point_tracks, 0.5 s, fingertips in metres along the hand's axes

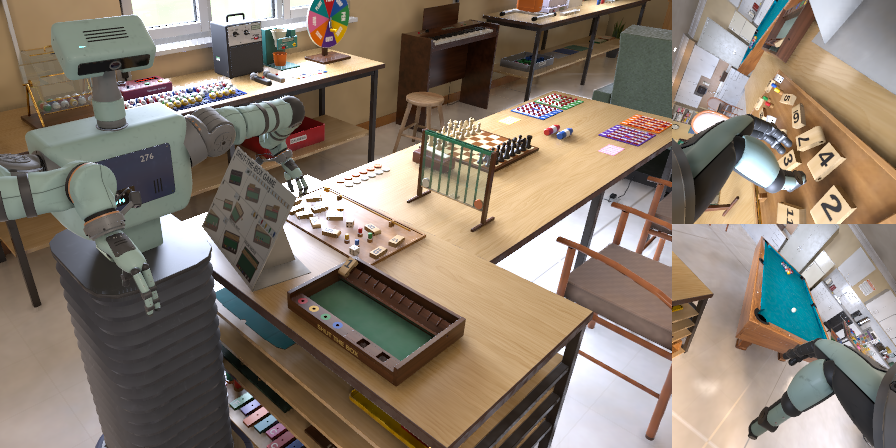R -337 120 971, -1 87 50, 69 37 -63, 81, tips 13 -10 103, 20 89 104, 5 90 105. L -136 -113 1979, 11 80 60, -73 -34 59, 35, tips 13 -15 104, 20 -63 106, 5 -63 105. Base. Camera 973, 1 -87 -50
0: (125.9, 233.3, 0.911)
1: (124.6, 280.6, 1.003)
2: (152.3, 307.0, 0.940)
3 thumb: (0.013, -0.010, 0.103)
4 index: (0.020, 0.089, 0.104)
5 middle: (0.005, 0.090, 0.105)
10: (290.8, 161.0, 1.908)
11: (290.6, 188.2, 1.995)
12: (301.6, 193.1, 1.963)
13 thumb: (0.013, -0.015, 0.104)
14 index: (0.020, -0.063, 0.106)
15 middle: (0.005, -0.063, 0.105)
base: (0.000, 0.000, 0.000)

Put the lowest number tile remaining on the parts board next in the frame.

0: (125.6, 233.0, 0.911)
1: (124.3, 280.3, 1.003)
2: (151.9, 306.7, 0.940)
10: (283.4, 167.6, 1.961)
11: (283.6, 193.6, 2.049)
12: (294.3, 198.4, 2.017)
13 thumb: (0.013, -0.016, 0.105)
